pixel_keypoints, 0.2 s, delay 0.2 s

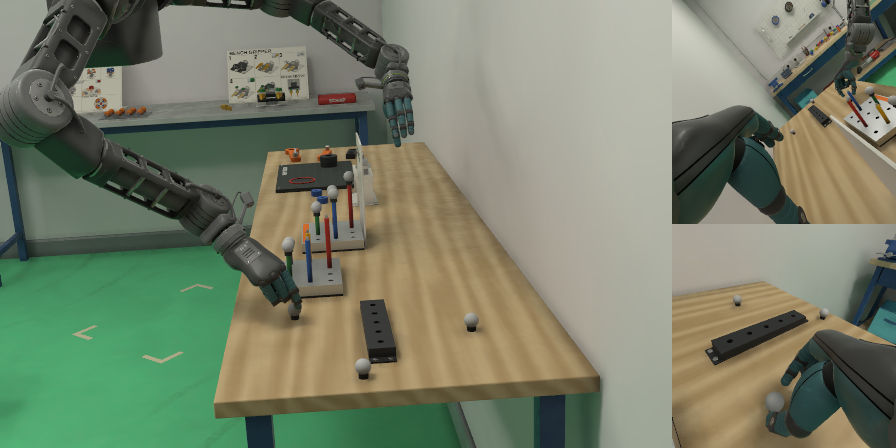R -85 136 1580, 43 77 48, 55 20 -81, 22, tips 15 21 124, 15 73 125, 6 43 74, -10 40 66. L 139 -193 1956, 14 99 -9, 5 8 100, 96, tips 15 12 123, 21 -106 124, 4 -106 125, -13 -107 122. Camera 585, -6 -96 -27

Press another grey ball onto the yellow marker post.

R425547504450617503461625506t500500500i500500500m500500500r500500500 L553292500
